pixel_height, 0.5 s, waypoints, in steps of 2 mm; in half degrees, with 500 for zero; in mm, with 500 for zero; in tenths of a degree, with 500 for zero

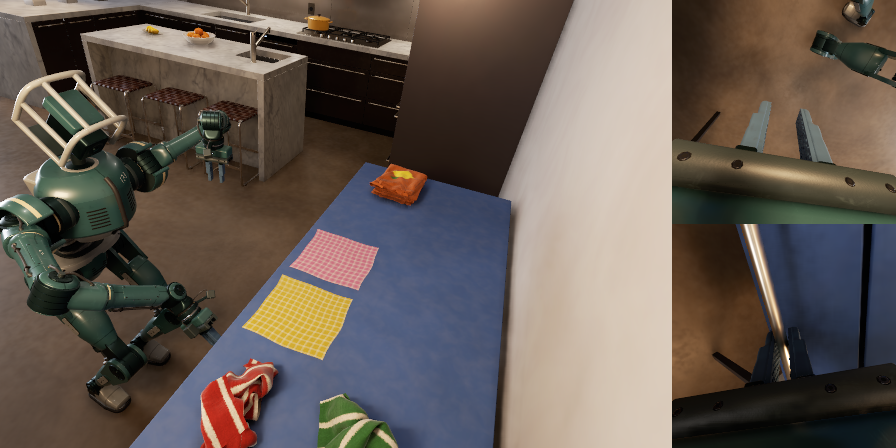R -249 1016 767, 69 67 -28, 62 -74 -25, 12. L -352 710 1236, 0 100 1, -98 0 19, 31. Base. Camera 1761, 6 57 82, 100 -10 0

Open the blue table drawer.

R209340373502500505494 L215177526 B500500500
